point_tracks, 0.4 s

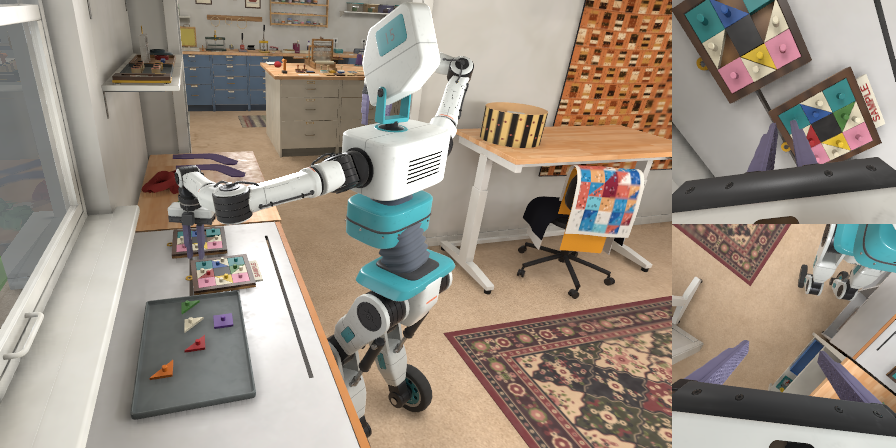R 161 -421 1805, -5 90 44, -70 28 -66, 128. L -441 95 1414, -6 90 44, 100 7 -1, 25. Base. Camera 786, 5 -90 -44
0: (377.8, 87.5, 1.752)
1: (386.5, 115.9, 1.854)
2: (363.0, 120.6, 1.756)
10: (191.7, 218.8, 1.361)
11: (201.9, 253.6, 1.414)
12: (187.9, 252.6, 1.414)
base: (0.000, 0.000, 0.000)

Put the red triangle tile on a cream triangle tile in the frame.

0: (377.7, 87.6, 1.752)
1: (386.5, 116.0, 1.854)
2: (362.9, 120.7, 1.756)
10: (191.4, 233.3, 1.276)
11: (202.8, 268.8, 1.333)
12: (187.1, 269.7, 1.324)
